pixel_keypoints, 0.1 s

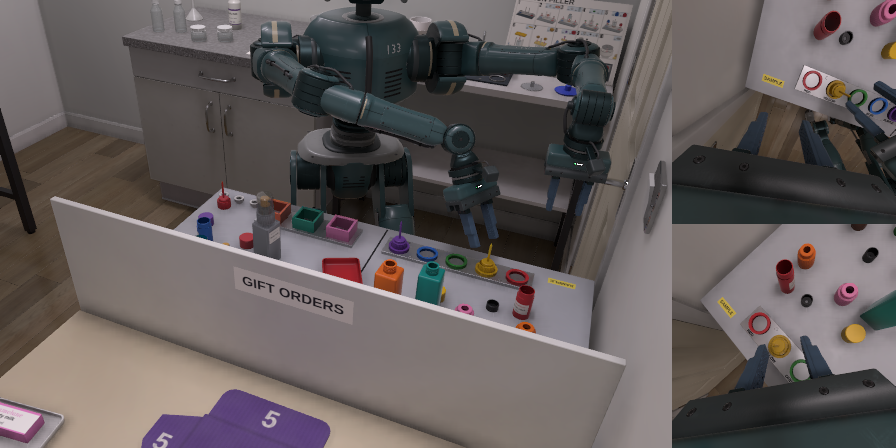R 303 27 1231, 29 95 14, -80 32 -51, 46. L 457 -36 1197, -3 83 55, -96 -18 21, 45. Base. Camera 795, 3 -83 -56

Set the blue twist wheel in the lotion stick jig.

R615417476640496476616510477 L741392500 B500500500
